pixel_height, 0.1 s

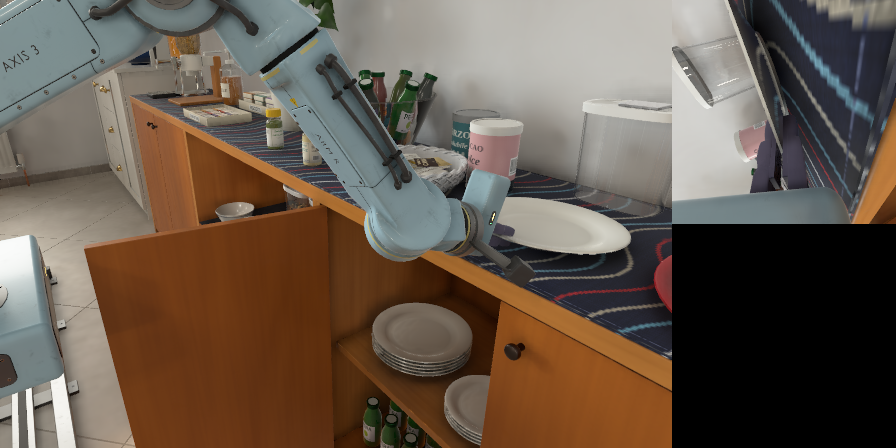R 226 269 579, 78 36 51, -30 93 -20, 3. Base. Camera 676, -1 39 92, 100 2 0

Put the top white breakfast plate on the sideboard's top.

R500238404500500500540 B500500500
